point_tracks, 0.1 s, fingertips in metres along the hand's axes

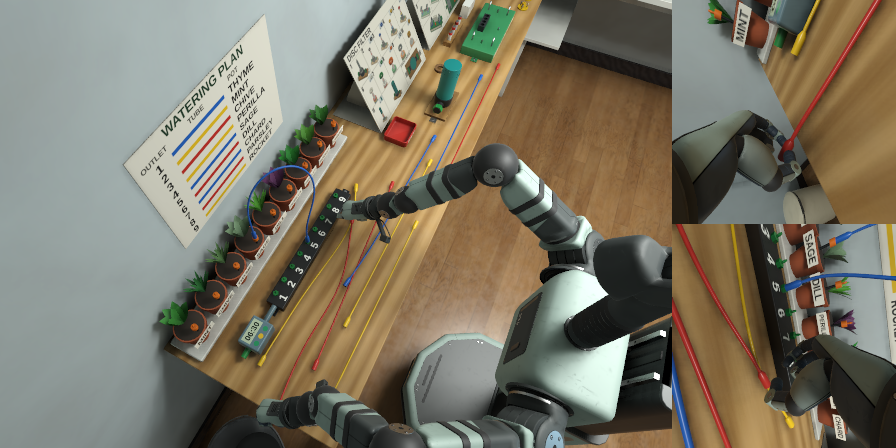R 51 -17 1276, 4 16 99, -99 -9 6, 11, tips 14 23 90, 15 56 92, 6 37 63, -8 33 56. L -157 484 1040, -11 73 67, 94 29 -16, 2, tips 15 -28 90, 15 -48 91, 5 -37 53, -8 -36 48. Base. Camera 1151, -1 -48 -88
0: (351.8, 209.7, 1.158)
1: (357.1, 217.7, 1.275)
2: (347.0, 216.7, 1.277)
3 thumb: (0.014, 0.023, 0.090)
4 index: (0.015, 0.056, 0.092)
5 middle: (0.006, 0.037, 0.063)
6 ring: (-0.008, 0.033, 0.056)
10: (271.8, 397.7, 0.959)
11: (275.5, 421.5, 1.038)
12: (267.1, 418.2, 1.042)
13 thumb: (0.015, -0.028, 0.090)
14 index: (0.015, -0.048, 0.091)
15 middle: (0.005, -0.037, 0.053)
16 ring: (-0.008, -0.036, 0.048)
base: (0.000, 0.000, 0.000)

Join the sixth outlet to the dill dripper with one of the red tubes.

0: (352.2, 206.3, 1.161)
1: (357.3, 214.5, 1.279)
2: (347.1, 213.7, 1.280)
3 thumb: (0.014, 0.023, 0.091)
4 index: (0.015, 0.055, 0.091)
10: (271.7, 397.8, 0.959)
11: (275.0, 421.5, 1.038)
12: (267.5, 418.5, 1.042)
13 thumb: (0.015, -0.031, 0.088)
14 index: (0.016, -0.044, 0.089)
15 middle: (0.005, -0.037, 0.054)
16 ring: (-0.008, -0.036, 0.047)
